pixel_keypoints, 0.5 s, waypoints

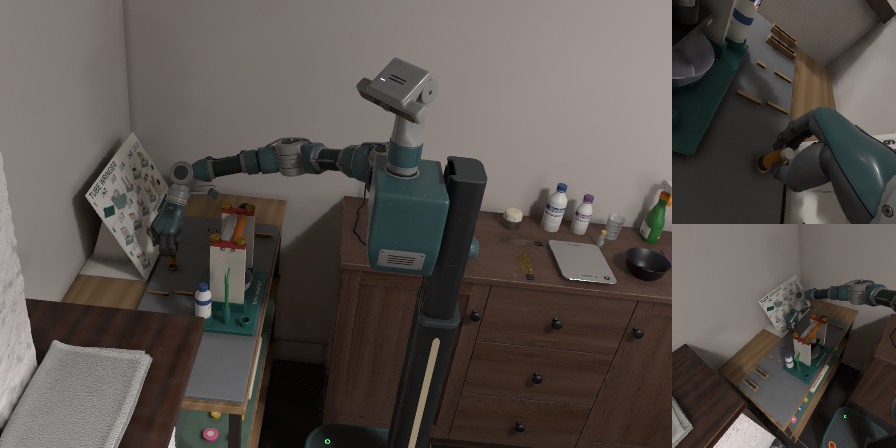R -470 77 1925, -11 85 52, -26 48 -84, 13, tips 15 32 124, 24 60 126, 5 60 125, -10 40 59, -21 40 54. Base. Camera 1194, 10 -85 -52

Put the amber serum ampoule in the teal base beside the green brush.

R337478491339529489336535495t502516495i498490497m500492496r500502496l500502496 B500500500
